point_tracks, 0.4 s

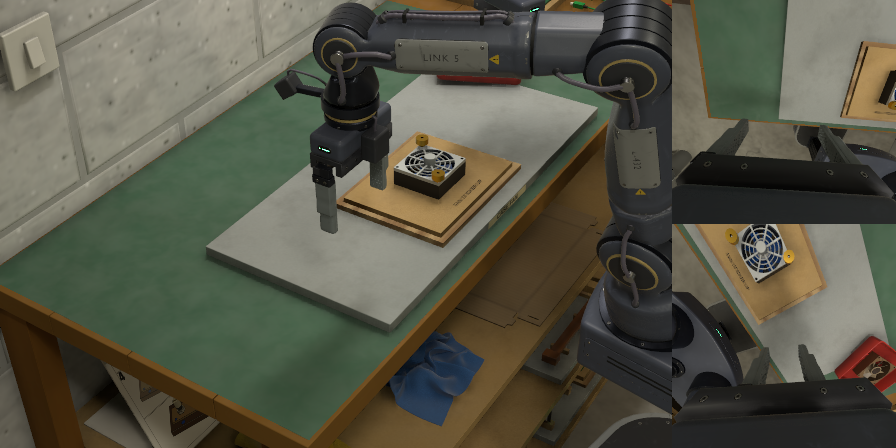R 260 -251 1691, 3 81 59, -53 -49 70, 40. L 23 -30 1385, 4 81 59, 57 -51 65, 100. Base. Camera 986, -4 -81 -59
0: (509.1, -13.1, 1.620)
1: (516.9, 67.3, 1.670)
2: (492.0, 52.2, 1.712)
10: (350.0, 117.3, 1.314)
11: (379.2, 176.6, 1.424)
12: (325.7, 223.6, 1.346)
base: (0.000, 0.000, 0.000)

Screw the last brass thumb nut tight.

0: (532.8, -25.8, 1.625)
1: (540.4, 54.7, 1.674)
2: (514.9, 40.0, 1.717)
10: (349.9, 117.3, 1.314)
11: (379.0, 176.7, 1.424)
12: (325.6, 223.7, 1.346)
